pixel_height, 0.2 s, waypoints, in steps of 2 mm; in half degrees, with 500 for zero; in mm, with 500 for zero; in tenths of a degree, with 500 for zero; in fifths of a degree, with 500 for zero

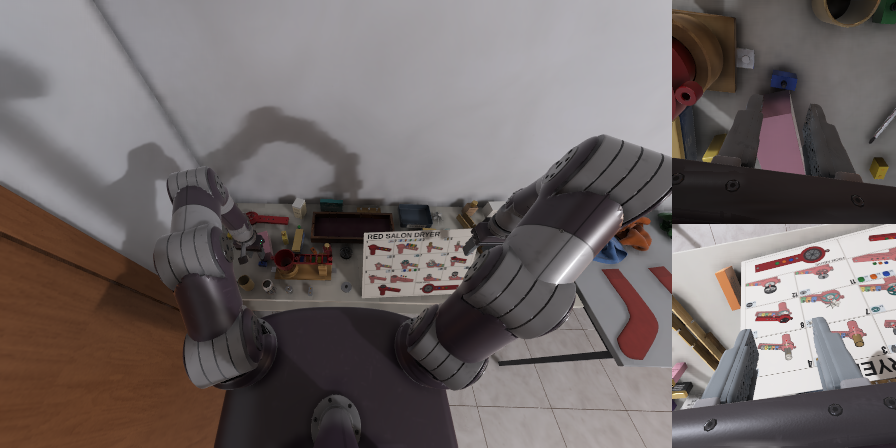R 435 632 326, 0 100 0, -100 0 0, 50. L -321 833 412, -1 100 0, -100 -1 9, 38. Base. Head 0 56. Camera 1701, 0 83 56, 100 0 0

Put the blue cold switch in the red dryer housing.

R475249535500500500500 L258256420500500500494 B500500500
